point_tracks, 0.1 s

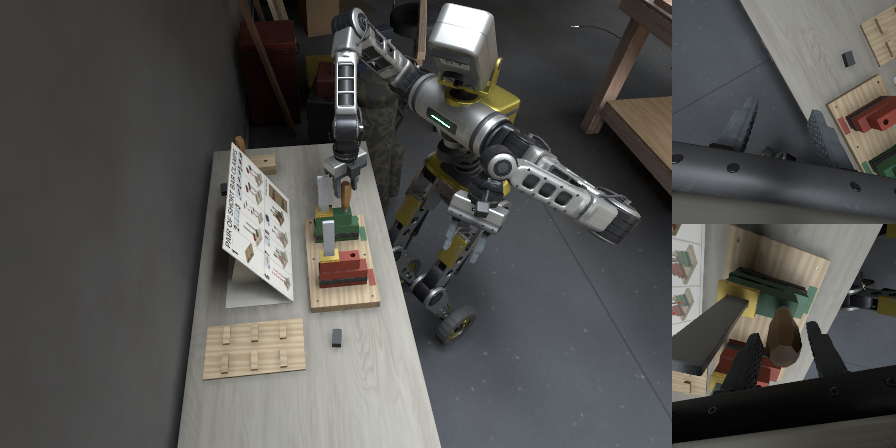R 28 -98 1280, 1 68 73, 81 -44 40, 47. L 275 58 989, -24 87 44, -81 -43 40, 53. Base. Camera 1102, -1 -68 -74
0: (344.9, 155.0, 1.193)
1: (335.3, 193.3, 1.267)
2: (354.0, 183.7, 1.294)
10: (480.7, 201.0, 0.937)
11: (444.8, 242.2, 1.004)
12: (475.5, 257.1, 0.975)
base: (0.000, 0.000, 0.000)

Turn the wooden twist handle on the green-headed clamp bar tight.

0: (344.6, 155.2, 1.192)
1: (339.9, 196.0, 1.260)
2: (349.2, 181.3, 1.301)
10: (480.6, 201.1, 0.937)
11: (444.8, 242.3, 1.004)
12: (475.5, 257.2, 0.975)
